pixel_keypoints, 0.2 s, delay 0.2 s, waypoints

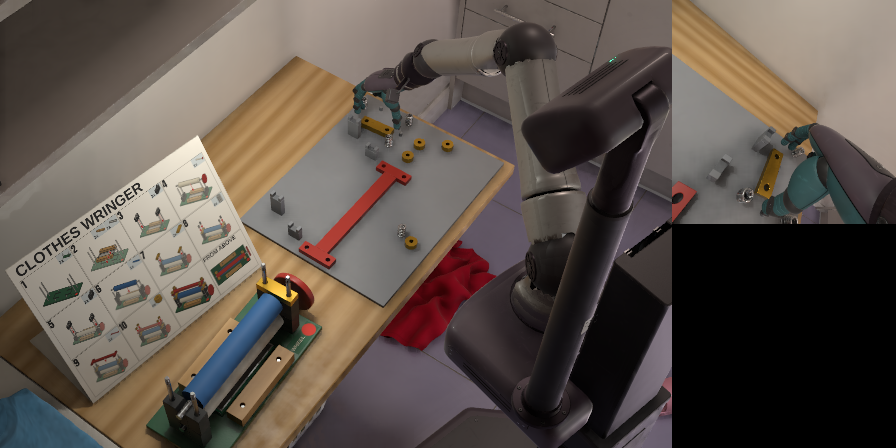R 92 -237 2089, 1 63 78, -82 -44 37, 82, tips 15 -1 125, 24 95 126, 7 95 125, -10 40 66, -21 39 60. Base. Camera 1534, 0 -63 -78

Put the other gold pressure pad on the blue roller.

R541275500558350501522324500t500501500i500500500m500500500r500500500l500500500 B500500500
